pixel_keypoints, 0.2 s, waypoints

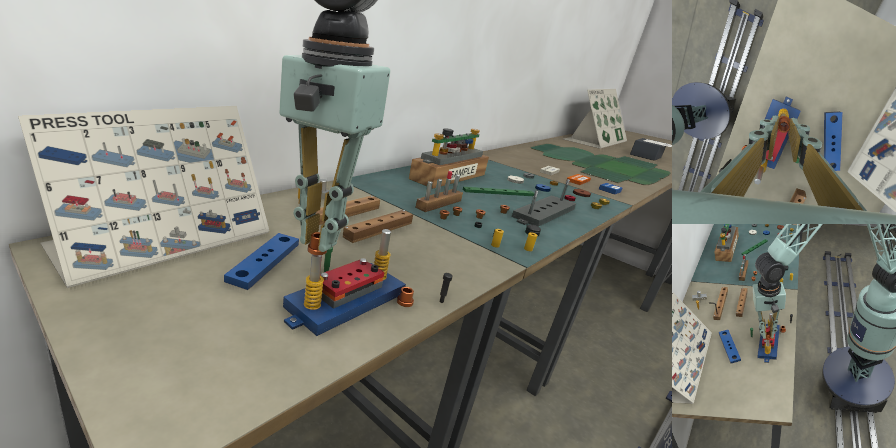R -25 10 652, -11 90 42, -83 -32 46, 21. Base. Camera 1292, 10 -90 -42

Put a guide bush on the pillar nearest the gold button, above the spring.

R491398504491518506474507500 B500500500
